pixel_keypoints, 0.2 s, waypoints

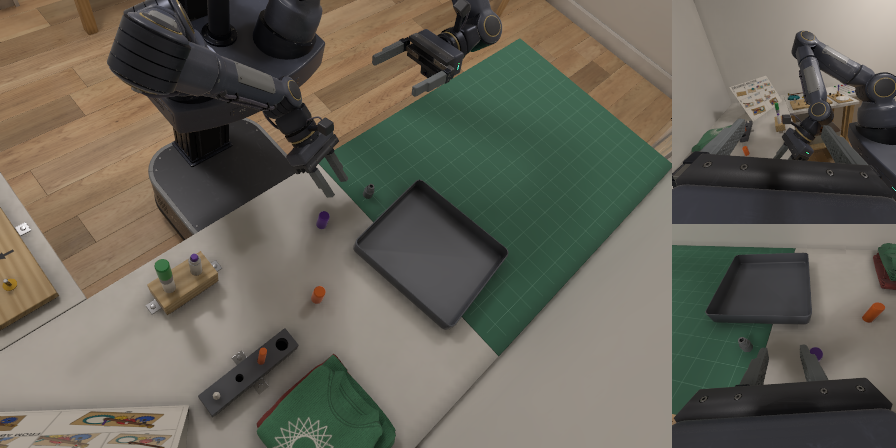R -2 -88 1041, 50 74 46, -55 68 -49, 44. L 120 -293 912, -81 49 -31, -58 -65 49, 110. Base. Camera 1726, 18 -47 -86

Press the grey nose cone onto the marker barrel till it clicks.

R496365537530409543519437543 L605240499539251499582299499 B500500500
